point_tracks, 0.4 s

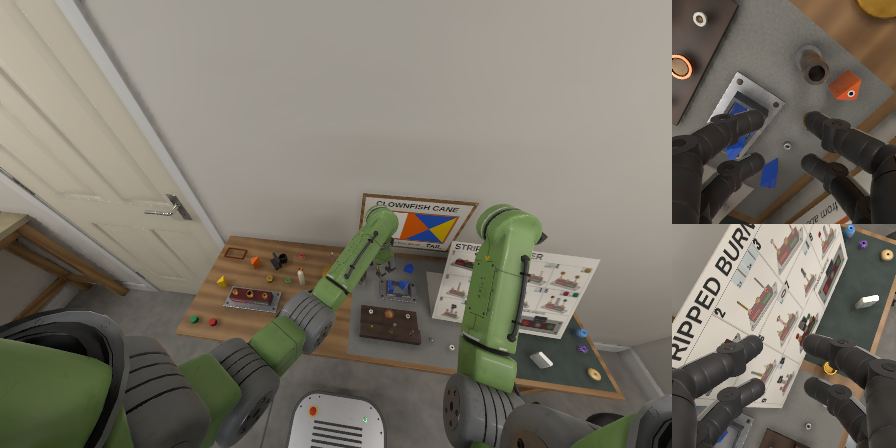R 435 127 595, 49 47 74, 28 71 -64, 28, tips 18 -23 147, 18 22 146, -18 23 146, -18 -23 146. L 153 147 799, 13 61 78, -45 -66 60, 29, tips 18 22 147, 18 -22 147, -18 -23 147, -18 22 147. Base. Camera 830, 0 -67 -75
0: (501.4, 254.3, 0.507)
1: (492.1, 263.4, 0.611)
2: (505.7, 278.8, 0.580)
3: (0.018, -0.023, 0.147)
4: (0.018, 0.022, 0.146)
5: (-0.018, 0.023, 0.146)
6: (-0.018, -0.023, 0.146)
10: (378.7, 246.4, 0.706)
11: (374.1, 259.2, 0.814)
12: (381.9, 269.6, 0.785)
13: (0.018, 0.022, 0.147)
14: (0.018, -0.022, 0.147)
15: (-0.018, -0.023, 0.147)
16: (-0.018, 0.022, 0.147)
base: (0.000, 0.000, 0.000)

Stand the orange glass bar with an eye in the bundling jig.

0: (501.3, 254.2, 0.507)
1: (491.9, 263.2, 0.611)
2: (505.7, 278.8, 0.580)
5: (-0.018, 0.023, 0.147)
10: (356.8, 232.7, 0.748)
11: (361.1, 247.2, 0.852)
12: (362.4, 258.1, 0.819)
14: (0.018, -0.023, 0.147)
